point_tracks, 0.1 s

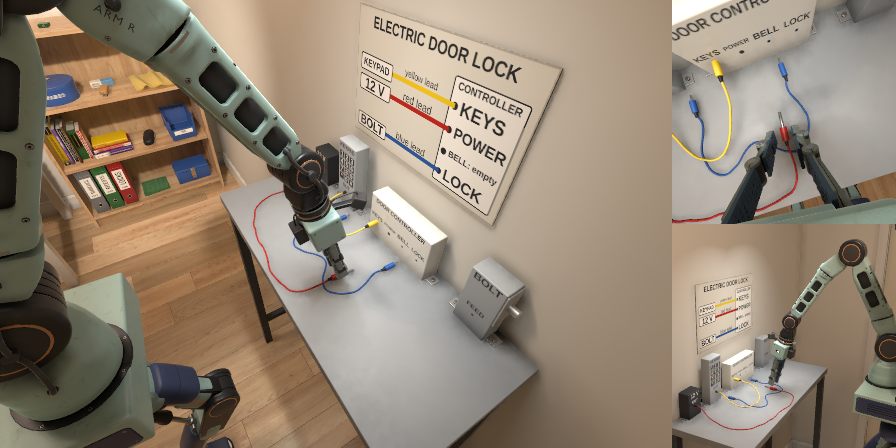R 1 85 725, 22 62 75, 45 62 -64, 28. Base. Camera 615, 0 -72 -69
0: (321.2, 228.8, 0.634)
1: (330.4, 255.2, 0.740)
2: (340.5, 270.9, 0.709)
base: (0.000, 0.000, 0.000)

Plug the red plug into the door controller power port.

0: (320.4, 233.1, 0.643)
1: (329.7, 258.7, 0.748)
2: (339.6, 274.3, 0.718)
